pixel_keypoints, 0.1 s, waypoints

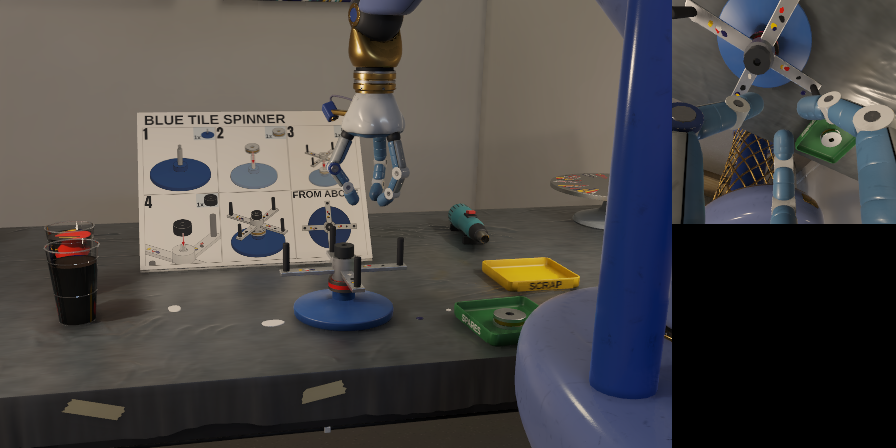R 52 -41 1047, -1 97 25, 97 -5 24, 30, tips 0 -27 144, 18 10 143, -18 10 143. Base. Camera 395, 1 -97 -24

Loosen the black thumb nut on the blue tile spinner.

R537343502510466509559467497t500493503i511507504m488507504 B500500500
